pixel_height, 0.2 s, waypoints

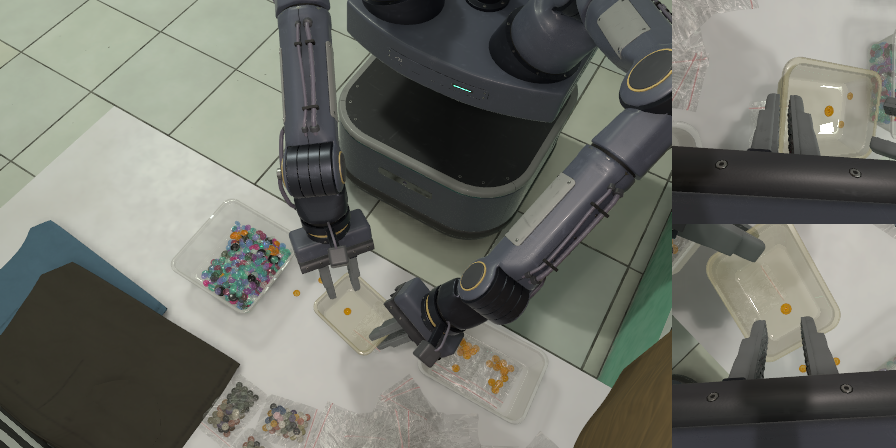R 1 839 388, 16 94 -30, -94 6 -33, 28. L 60 878 318, -60 80 1, -63 -48 62, 7. Camera 968, -1 86 51, 100 1 0

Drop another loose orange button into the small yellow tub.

R329265127503494504500 L380337090500500500498
